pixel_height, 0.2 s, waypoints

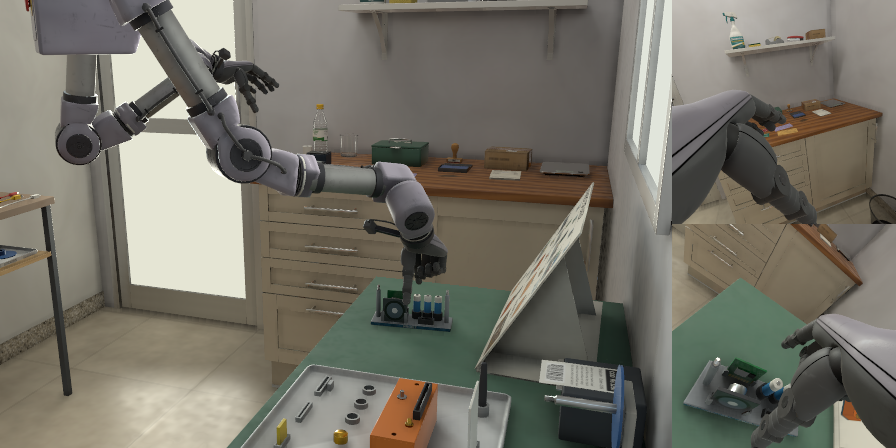R 158 479 1285, -1 100 2, 40 -2 92, 72, tips 15 -13 123, 26 104 125, 5 43 75, -11 40 66, -27 38 59. L -184 131 1743, 62 77 15, -31 41 -86, 96, tips 15 13 123, 26 -106 124, 5 -107 125, -16 -106 122, -40 -102 103. Base. Camera 550, 0 26 97, 100 1 0

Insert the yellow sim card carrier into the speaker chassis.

R413279092498508506487t500512502i500494501m500500500r500500500l500500499 Lt499500500i500501500 B500500500
